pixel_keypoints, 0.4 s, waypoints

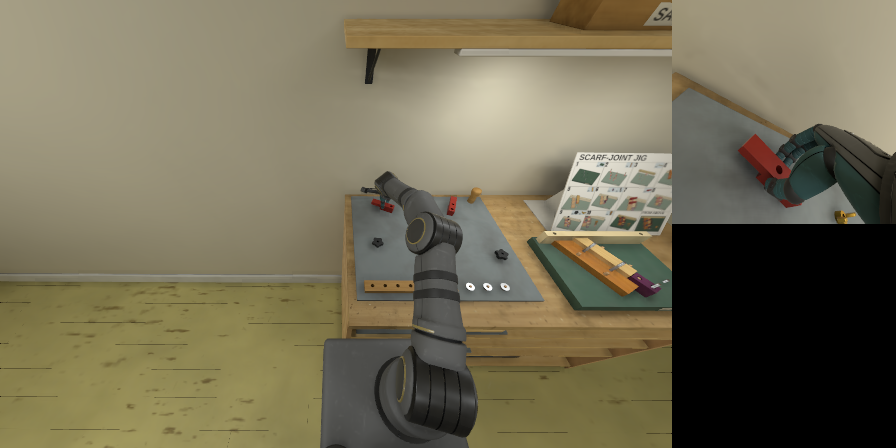R 202 -83 939, 0 66 75, 46 -67 59, 20, tips 13 23 104, 20 56 105, 5 56 105. Base. Head 0 49. Camera 1544, 0 -66 -75

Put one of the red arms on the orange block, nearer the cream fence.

R554422464547460472549456463t501514496i499492498m500493498 B500500500
